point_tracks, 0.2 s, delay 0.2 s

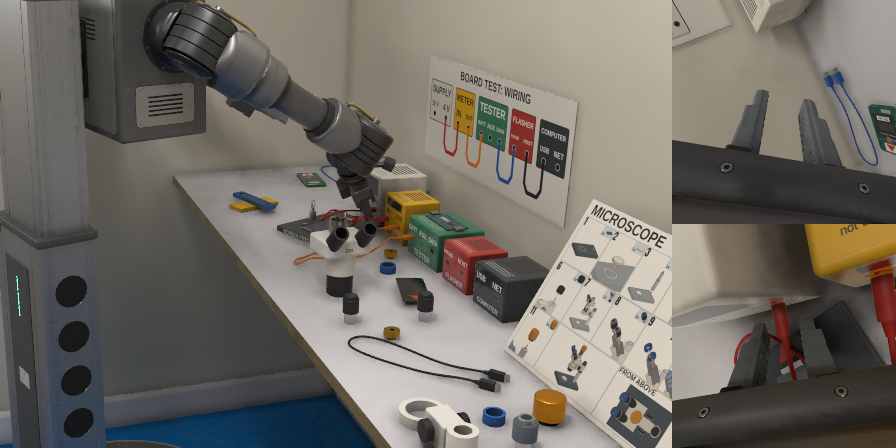R 70 -34 2273, 23 64 74, 30 67 -68, 29. L -123 -274 2377, 85 49 18, -46 53 71, 29. Base. Camera 716, 3 -95 -31
0: (353.6, 174.8, 2.184)
1: (361.2, 202.0, 2.289)
2: (367.9, 215.5, 2.256)
10: (243.7, 88.0, 2.355)
11: (281.4, 119.0, 2.395)
12: (289.9, 106.7, 2.360)
base: (0.000, 0.000, 0.000)

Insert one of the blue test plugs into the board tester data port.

0: (342.3, 159.9, 2.139)
1: (349.0, 185.4, 2.248)
2: (356.3, 199.7, 2.218)
